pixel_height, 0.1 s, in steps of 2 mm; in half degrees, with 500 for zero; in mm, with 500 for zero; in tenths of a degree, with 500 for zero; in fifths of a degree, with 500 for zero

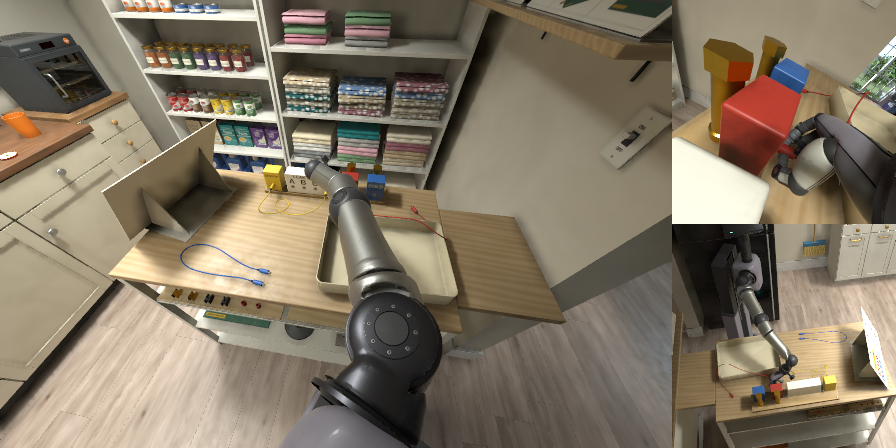R 47 588 658, 10 92 38, 97 0 -26, 0, tips 11 31 88, 15 48 93, 5 38 53, -8 36 47. Base. Head -58 49. Camera 1472, 0 75 66, 100 0 0

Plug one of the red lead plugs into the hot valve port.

R347195442500500500500t507517491i505479485m500500500r500500500 B500500500
